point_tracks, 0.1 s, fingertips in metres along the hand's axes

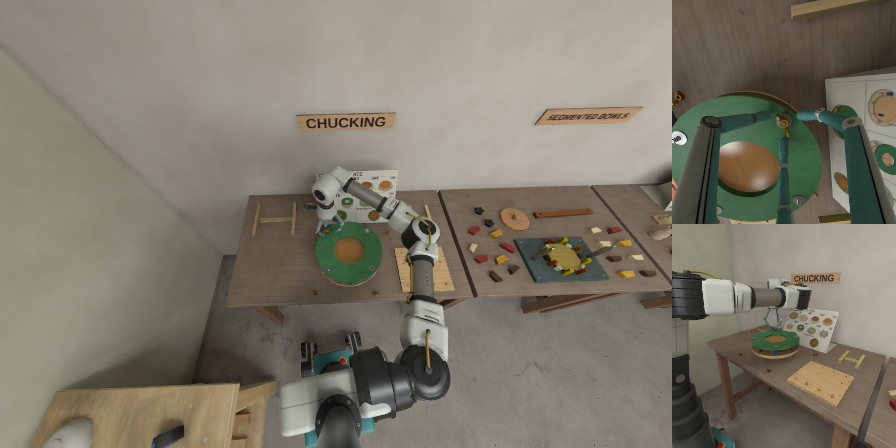R -37 29 1037, 0 53 85, 61 -67 42, 46, tips 0 -30 200, 25 15 200, -26 15 200. Base. Head -10 58. Camera 1006, 0 -53 -85
0: (326.1, 214.9, 0.935)
1: (322.4, 234.3, 1.023)
2: (331.4, 224.5, 1.051)
3 thumb: (0.000, -0.030, 0.200)
4 index: (0.025, 0.015, 0.200)
5 middle: (-0.026, 0.015, 0.200)
base: (0.000, 0.000, 0.000)
head: (-0.174, 1.012)

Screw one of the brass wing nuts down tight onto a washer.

0: (326.1, 215.0, 0.935)
1: (326.6, 235.7, 1.020)
2: (327.3, 223.2, 1.054)
4 index: (0.026, 0.015, 0.200)
5 middle: (-0.026, 0.015, 0.199)
head: (-0.173, 1.012)
